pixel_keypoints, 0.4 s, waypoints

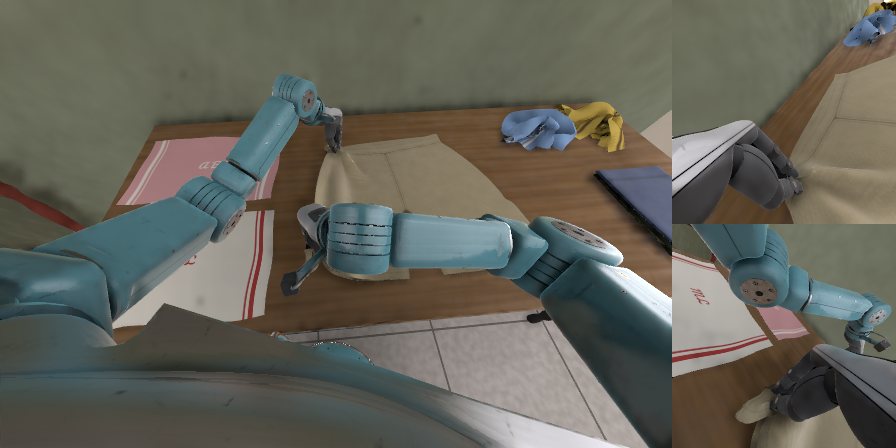R -41 42 449, -4 53 84, -42 -78 47, 0, tips 15 39 124, 22 51 126, 7 52 125. L 2 -233 657, 17 56 81, -36 80 -47, 0, tips 16 -28 124, 21 -42 123, 5 -41 122. Base. Head 15 58. Camera 1294, 0 -53 -85

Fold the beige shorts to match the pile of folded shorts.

R495446390492518413488504415t505538479i496472485m498488493 L501305460502373470505366471t503463483i497519488m500507496 B500500500
